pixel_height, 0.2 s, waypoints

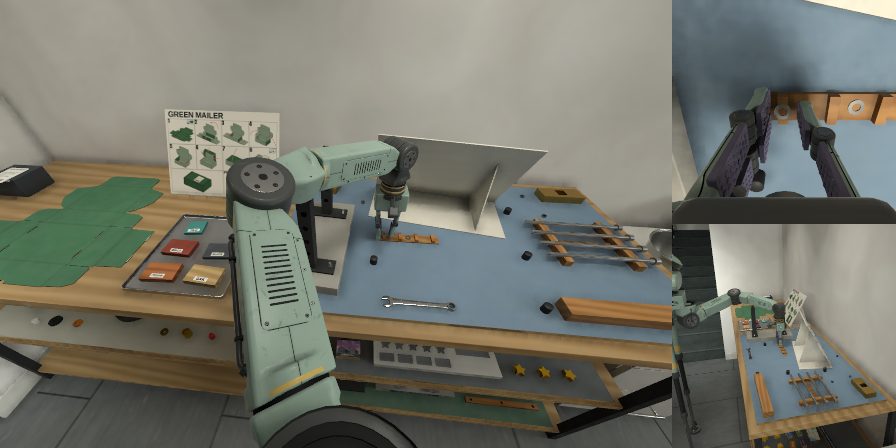R 147 516 561, 0 100 0, 100 0 -9, 25. Base. Camera 556, 0 66 75, 100 0 0

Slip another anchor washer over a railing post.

R384230039500500501488 B500500500
